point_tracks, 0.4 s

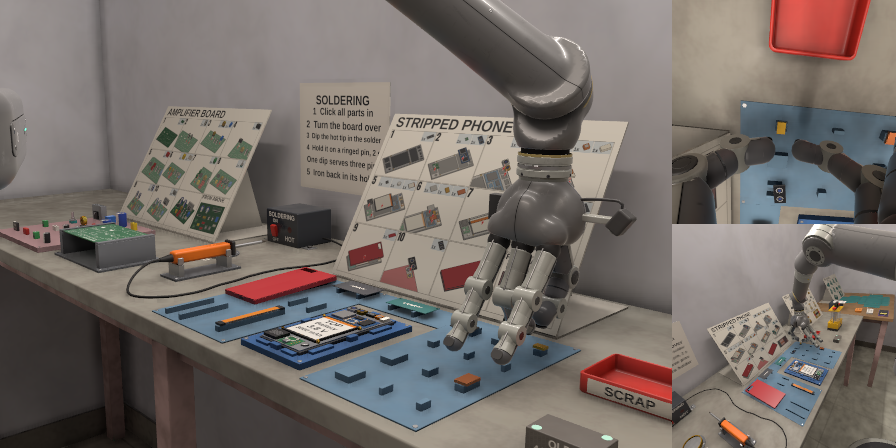R 231 121 834, -1 98 19, -69 13 -71, 15, tips 0 -21 158, 30 122 160, 0 18 160, -30 118 163. Base. Camera 308, 0 -98 -19
0: (539.2, 225.4, 0.811)
1: (539.9, 322.7, 0.846)
2: (524.9, 329.6, 0.821)
3: (0.000, -0.021, 0.158)
4: (0.030, 0.122, 0.160)
5: (0.000, 0.018, 0.160)
6: (-0.030, 0.118, 0.163)
base: (0.000, 0.000, 0.000)

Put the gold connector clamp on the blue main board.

0: (545.2, 230.7, 0.808)
1: (547.1, 328.0, 0.843)
2: (531.2, 335.1, 0.819)
4: (0.030, 0.126, 0.156)
5: (0.000, 0.017, 0.160)
6: (-0.030, 0.121, 0.160)
